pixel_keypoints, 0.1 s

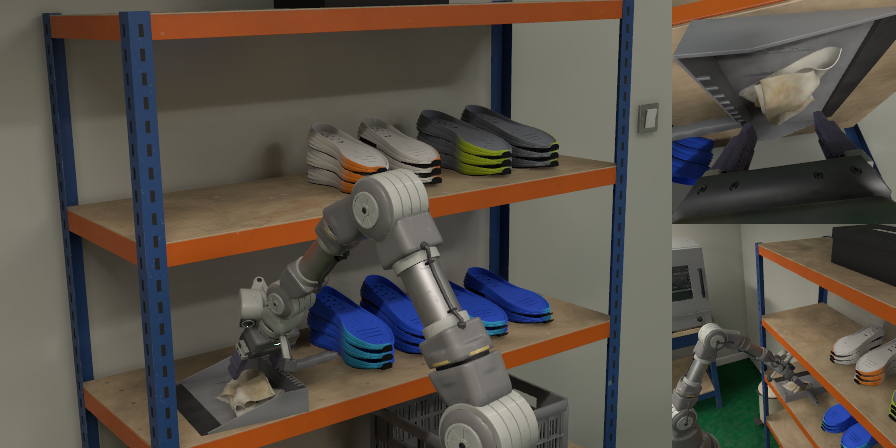R -157 273 1862, -34 65 68, -82 15 -56, 80. Camera 1603, -3 -97 -22

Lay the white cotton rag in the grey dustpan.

R457660472462709473414728470
